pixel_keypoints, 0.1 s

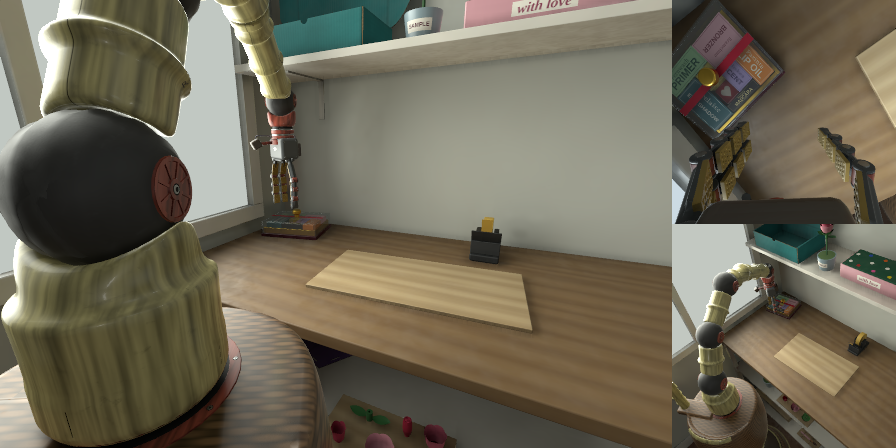R -146 -71 955, 2 96 28, 52 23 -82, 90. Base. Camera 330, -2 -96 -27

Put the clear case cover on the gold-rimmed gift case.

R445395468441455469456463466 B500500500
